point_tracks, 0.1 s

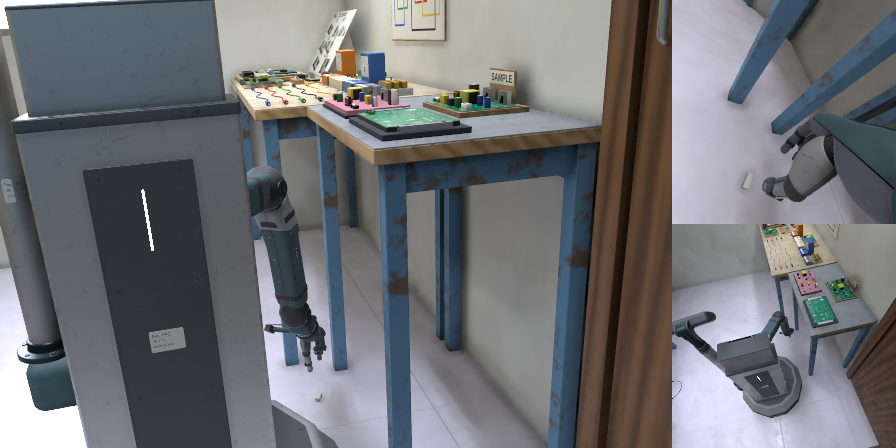R -59 382 1648, 5 95 31, 40 -31 86, 28, tips 15 18 124, 15 76 125, 6 44 75. Base. Camera 993, -6 -95 -31
0: (310.8, 321.7, 1.610)
1: (310.0, 364.9, 1.627)
2: (317.4, 356.2, 1.668)
3: (0.015, 0.018, 0.124)
4: (0.015, 0.076, 0.125)
5: (0.006, 0.044, 0.075)
base: (0.000, 0.000, 0.000)

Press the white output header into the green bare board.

0: (310.9, 322.7, 1.612)
1: (310.4, 365.9, 1.628)
2: (317.6, 357.2, 1.669)
4: (0.015, 0.077, 0.125)
